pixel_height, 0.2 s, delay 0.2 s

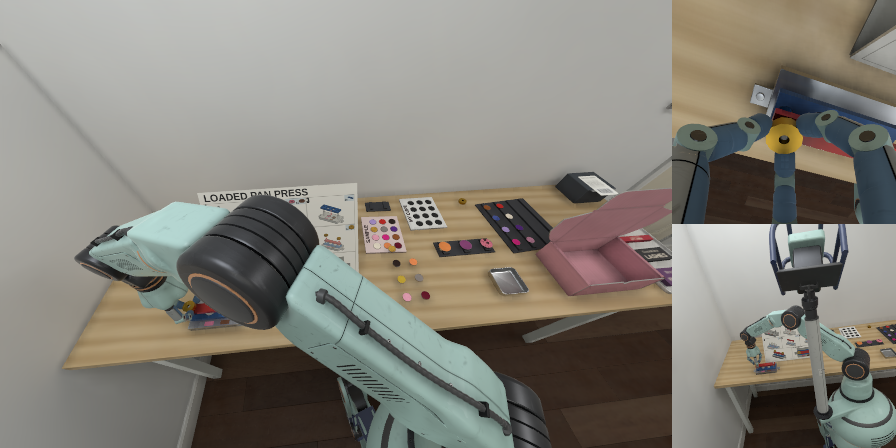R -385 584 213, -1 100 0, 99 1 -10, 23, tips 0 -19 146, 17 10 146, -17 11 146. Base. Camera 659, 0 77 64, 100 0 0

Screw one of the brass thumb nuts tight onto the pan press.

R187305076500492500502t500498500i502501500m498501500 B500500500
